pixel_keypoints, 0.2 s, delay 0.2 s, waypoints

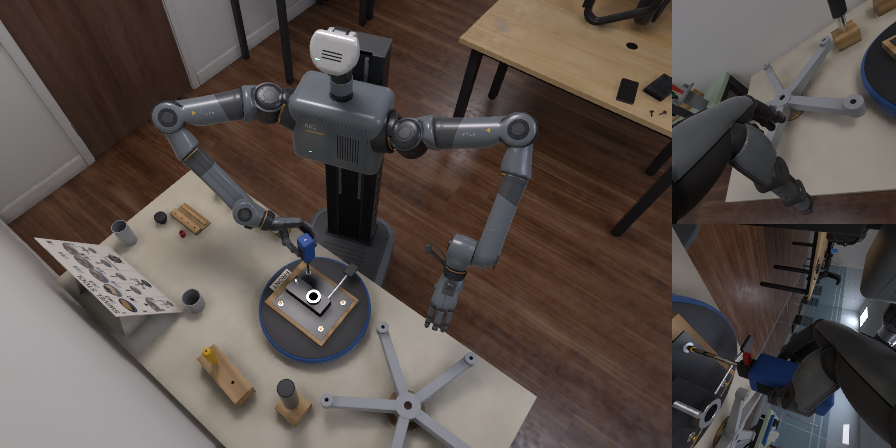R -99 76 1469, 52 85 9, 78 -52 35, 35, tips 16 20 123, 26 72 124, 6 72 124, -15 71 121. L 300 251 1395, 1 53 85, 33 -80 50, 96, tips 17 13 122, 29 -106 123, 6 -107 125, -18 -107 121. Base. Camera 1516, -1 -54 -84

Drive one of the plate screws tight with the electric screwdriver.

R448489506462541508473531504t507550477i498470489m500484495r500491497 L605599500602598500594649500 B500500500
